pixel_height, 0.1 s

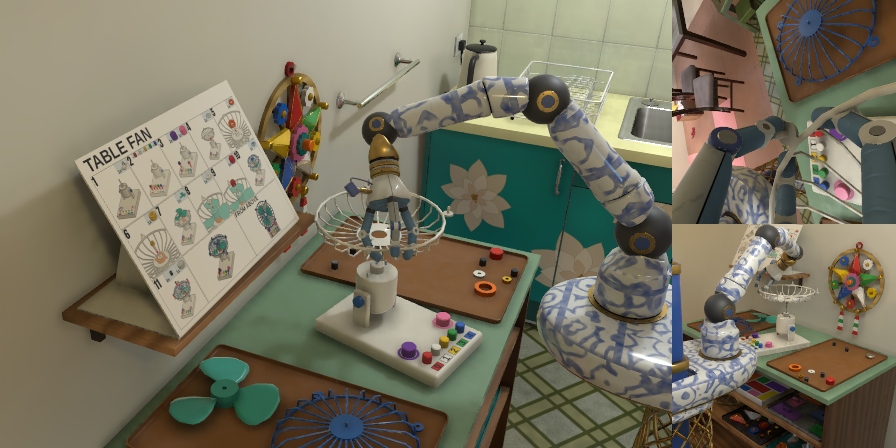R 127 719 1230, 10 72 -69, -9 70 71, 37, tips 0 -9 148, 28 20 146, -29 20 147. Base. Camera 1007, 1 47 88, 100 -2 0

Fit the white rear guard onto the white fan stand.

R391261261500501501485t500522488i500485498m500484498 B500500500
